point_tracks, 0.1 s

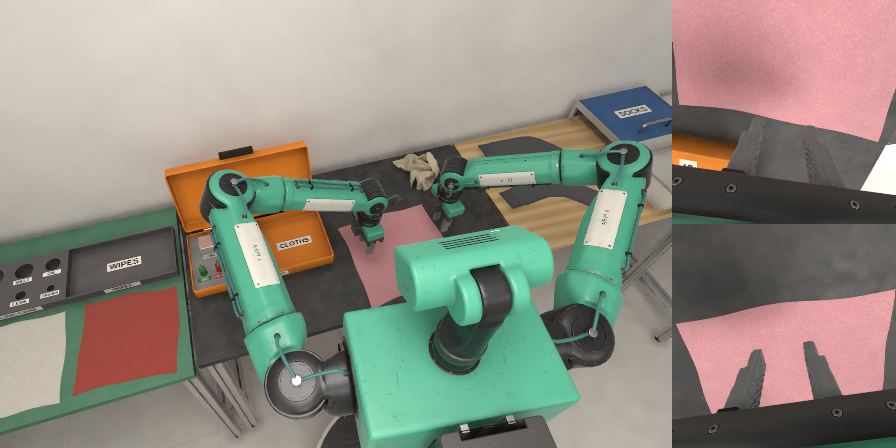R 314 -6 1318, 1 61 79, 34 74 -58, 38. L 86 59 1273, 0 61 80, 34 75 -57, 38. Base. Camera 1142, 0 -61 -79
0: (447.2, 194.8, 1.223)
1: (434.8, 214.1, 1.335)
2: (443.9, 228.3, 1.301)
10: (367.2, 217.8, 1.177)
11: (368.5, 251.0, 1.256)
12: (360.9, 235.5, 1.289)
base: (0.000, 0.000, 0.000)

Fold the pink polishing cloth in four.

0: (446.6, 196.3, 1.228)
1: (434.3, 215.4, 1.340)
2: (443.4, 229.6, 1.306)
10: (366.9, 219.2, 1.183)
11: (368.3, 252.2, 1.262)
12: (360.7, 236.7, 1.295)
